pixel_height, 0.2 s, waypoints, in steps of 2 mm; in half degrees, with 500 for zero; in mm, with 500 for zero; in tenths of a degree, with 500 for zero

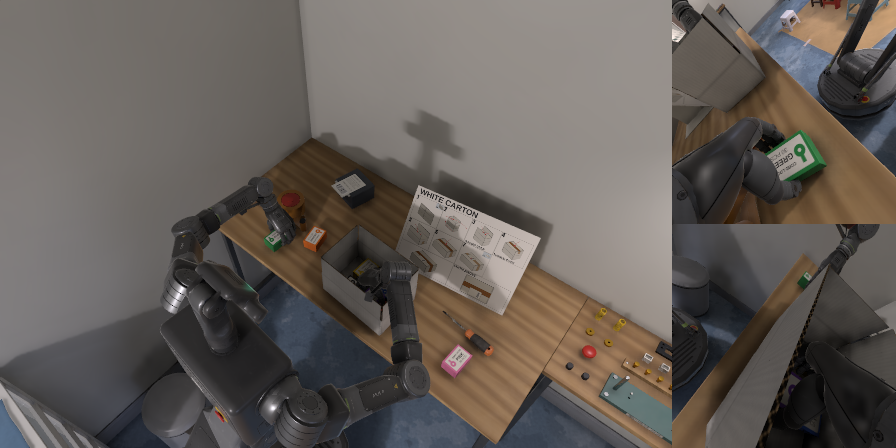R 70 1392 798, 10 99 -10, -70 14 70, 73, tips 15 3 125, 21 91 126, 4 92 125, -12 90 122, -28 91 108. L -262 1441 1087, -10 99 9, -70 -14 70, 50, tips 15 -12 124, 21 -77 126, 4 -77 125, -12 -77 121, -27 -73 109. Base. Camera 2273, -3 78 62, 100 3 0

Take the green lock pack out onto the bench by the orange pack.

R370297437500501500496t501503500i500498500m500498500r500497500l500498501 L278237414500500501485t501486499i500507499m500504499r500501500l500500500 B500500500
